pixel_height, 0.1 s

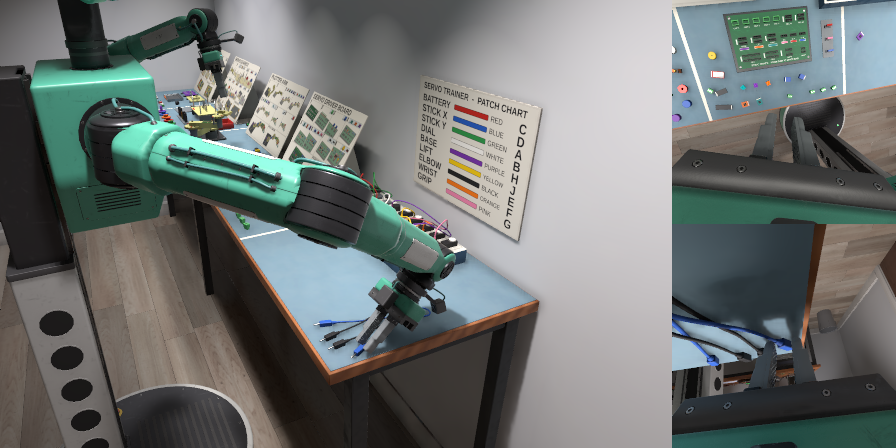R 58 650 790, -62 71 -35, 48 -1 -88, 19. L -345 325 1556, 21 97 -13, 12 -16 -98, 19. Base. Camera 669, 0 44 90, 100 0 0

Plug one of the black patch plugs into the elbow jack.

R366334033500499500500 L222092344 B500500500
